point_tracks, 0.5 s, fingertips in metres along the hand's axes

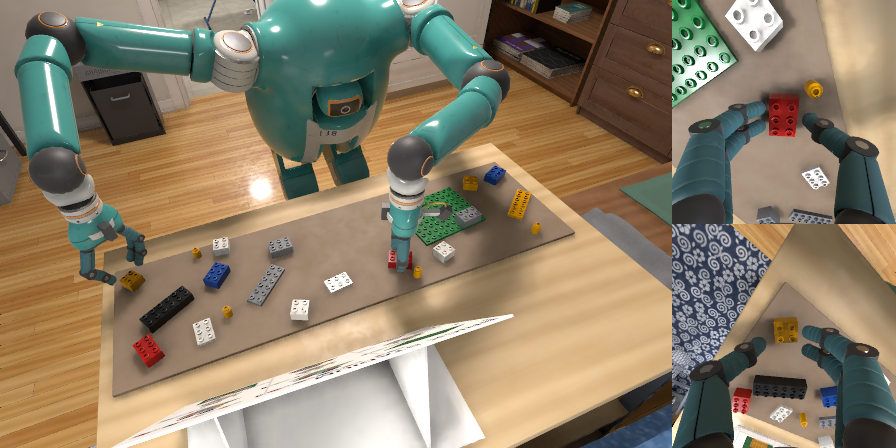R -415 84 792, 5 71 70, 48 -63 61, 39, tips 0 -29 145, 12 28 146, -12 28 146. L 130 62 818, 5 71 70, -10 70 -70, 40, tips 0 29 145, 12 -28 146, -12 -28 146. Base. Camera 1436, -5 -71 -70
0: (91.8, 222.4, 0.708)
1: (108.5, 277.4, 0.774)
2: (132.8, 256.0, 0.810)
3 thumb: (0.000, -0.029, 0.145)
4 index: (0.012, 0.028, 0.146)
5 middle: (-0.012, 0.028, 0.146)
10: (404.1, 209.8, 0.734)
11: (400.0, 265.6, 0.796)
12: (399.8, 242.8, 0.839)
13 thumb: (0.000, 0.029, 0.145)
14 index: (0.012, -0.028, 0.146)
15 middle: (-0.012, -0.028, 0.146)
base: (0.000, 0.000, 0.000)

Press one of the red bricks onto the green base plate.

0: (92.0, 222.6, 0.708)
1: (108.6, 277.6, 0.774)
2: (133.2, 256.0, 0.810)
10: (404.1, 209.8, 0.734)
11: (399.9, 260.0, 0.806)
12: (399.8, 247.9, 0.829)
13 thumb: (0.000, 0.007, 0.139)
14 index: (0.012, -0.010, 0.142)
15 middle: (-0.012, -0.010, 0.142)
